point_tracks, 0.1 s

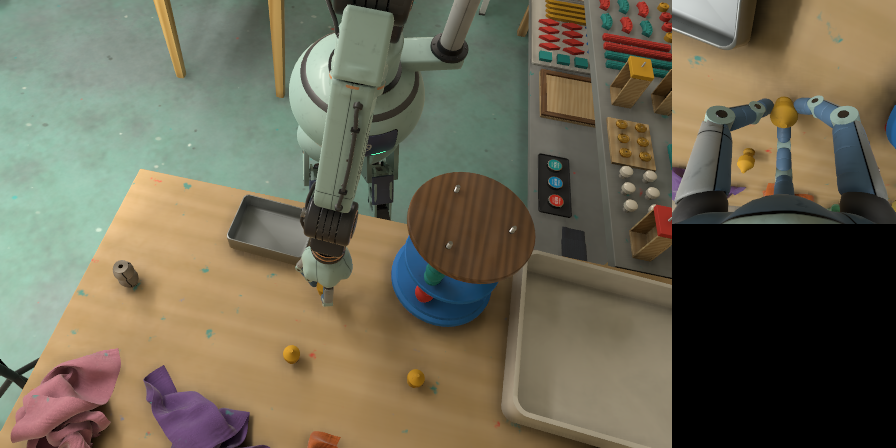R -23 125 1000, -6 53 85, 91 38 -17, 27, tips 0 -22 146, 19 10 146, -18 10 146. Base. Camera 962, 6 -52 -85
0: (326.5, 257.2, 0.898)
1: (313.1, 280.6, 1.004)
2: (334.3, 290.0, 0.996)
3: (0.000, -0.022, 0.146)
4: (0.019, 0.010, 0.146)
5: (-0.018, 0.010, 0.146)
base: (0.000, 0.000, 0.000)

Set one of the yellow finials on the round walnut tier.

0: (329.4, 244.7, 0.860)
1: (318.5, 272.7, 0.963)
2: (334.6, 277.6, 0.960)
3: (0.000, -0.015, 0.143)
4: (0.010, 0.005, 0.142)
5: (-0.009, 0.005, 0.142)
